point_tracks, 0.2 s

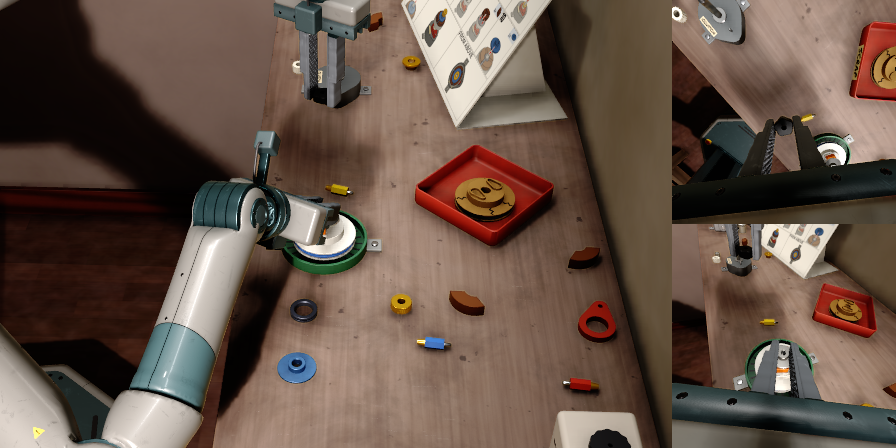R -17 -21 1362, 40 -4 92, 87 32 -36, 16. L -20 -191 1450, 0 75 66, 86 34 -39, 28. Base. Camera 951, 0 -75 -66
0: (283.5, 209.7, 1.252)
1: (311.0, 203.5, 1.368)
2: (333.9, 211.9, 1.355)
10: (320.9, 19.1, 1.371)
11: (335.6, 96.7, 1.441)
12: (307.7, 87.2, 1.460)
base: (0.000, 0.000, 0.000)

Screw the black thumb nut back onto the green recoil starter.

0: (283.6, 209.8, 1.252)
1: (303.4, 200.9, 1.373)
2: (341.5, 214.8, 1.351)
10: (321.0, 19.1, 1.371)
11: (327.5, 93.9, 1.447)
12: (315.9, 89.9, 1.454)
